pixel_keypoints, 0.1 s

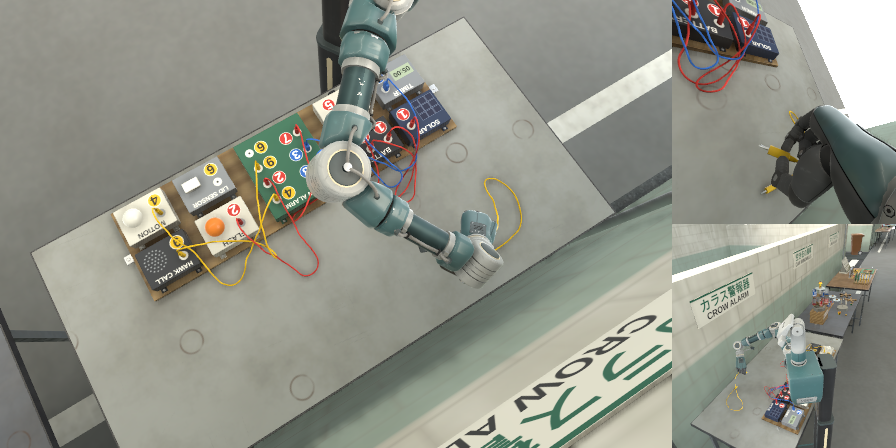R 301 28 1085, 10 27 96, 27 -94 23, 1, tips 18 35 106, 19 55 108, 6 46 62, -10 43 56, -22 42 50. Base. Camera 1187, 0 -24 -97

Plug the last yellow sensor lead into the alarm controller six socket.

R634495500625520501625512499t501507496i502493495m500500500r500500500l500500500
